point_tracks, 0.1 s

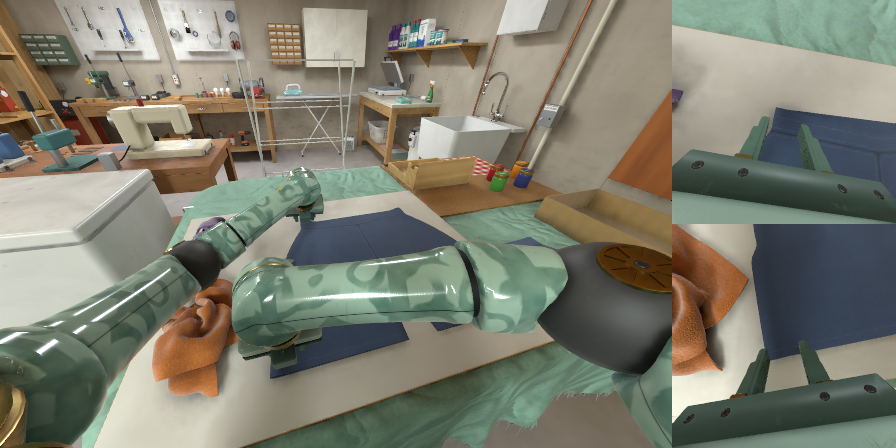R -86 218 410, -7 65 76, 97 -14 21, 41. L -104 -22 762, -11 34 94, 98 -10 15, 41. Base. Head 25 35. Camera 1279, 0 -82 -57
0: (278.9, 323.9, 0.319)
1: (268.8, 350.1, 0.403)
2: (303.8, 341.2, 0.417)
10: (302.7, 200.9, 0.650)
11: (312.8, 215.5, 0.767)
12: (294.2, 217.2, 0.758)
base: (0.000, 0.000, 0.000)
head: (0.437, 0.611)

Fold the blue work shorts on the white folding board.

0: (272.6, 327.0, 0.325)
1: (263.8, 352.3, 0.409)
2: (298.4, 343.0, 0.422)
10: (303.2, 202.2, 0.661)
11: (313.1, 216.3, 0.777)
12: (294.8, 218.0, 0.768)
head: (0.434, 0.613)
